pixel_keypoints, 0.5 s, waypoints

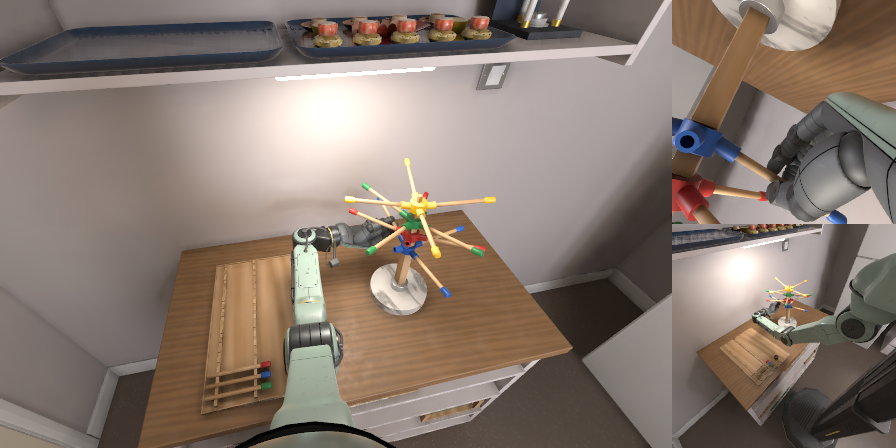R 162 -4 885, 83 -51 -24, 45 35 82, 5, tips 19 41 148, 31 65 150, 8 66 149, -13 52 67. Base. Head -11 43. Camera 821, 0 -73 -68

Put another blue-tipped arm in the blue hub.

R520529496553497500554501491t502512496i499493497m500496498r500500500
